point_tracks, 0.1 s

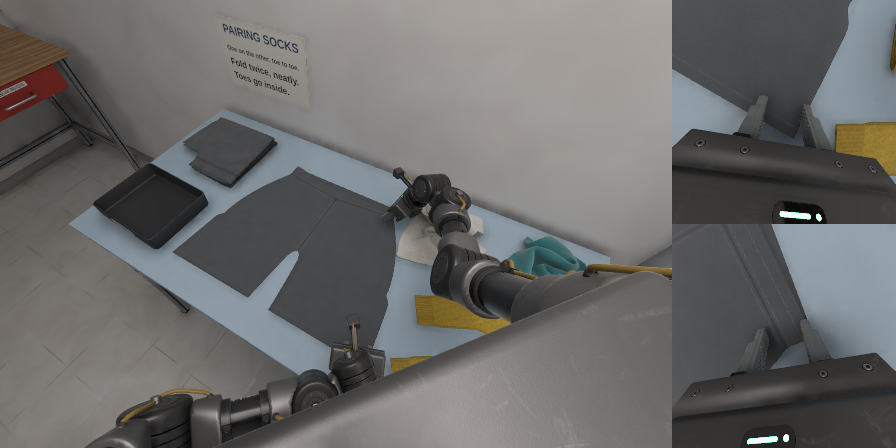R 171 -36 983, -37 27 89, 64 -62 45, 44. L 52 298 739, 8 15 99, 99 14 -10, 44. Base. Head -20 54. Camera 1591, 0 -59 -81
0: (410.7, 198.6, 0.876)
1: (382.9, 217.7, 0.968)
2: (394.2, 205.5, 0.997)
10: (356.1, 362.6, 0.620)
11: (370.1, 349.9, 0.735)
12: (343.5, 345.2, 0.742)
base: (0.000, 0.000, 0.000)
head: (-0.349, 0.941)

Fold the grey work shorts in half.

0: (410.1, 199.3, 0.878)
1: (382.5, 218.3, 0.971)
2: (393.7, 206.1, 1.000)
10: (356.1, 362.3, 0.623)
11: (370.0, 349.8, 0.739)
12: (343.5, 345.0, 0.745)
